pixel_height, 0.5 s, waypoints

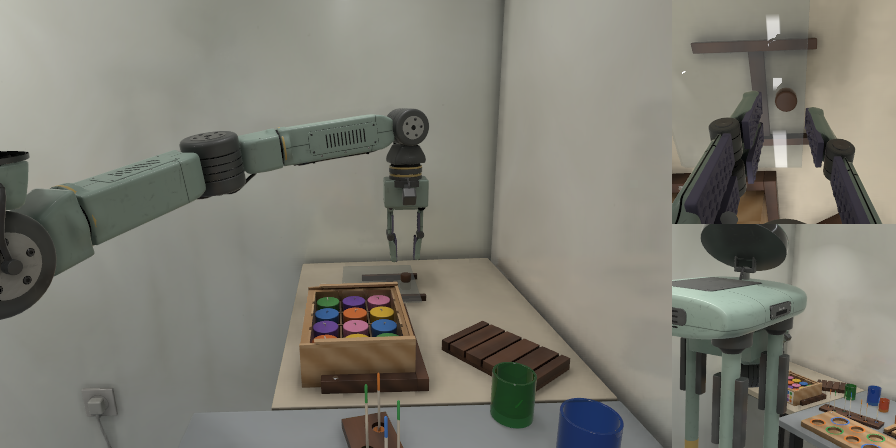R 129 303 896, 0 100 0, 100 0 -5, 33. Base. Camera 386, -1 26 97, 100 4 0

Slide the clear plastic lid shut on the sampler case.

R405271037500500499467 B500500500
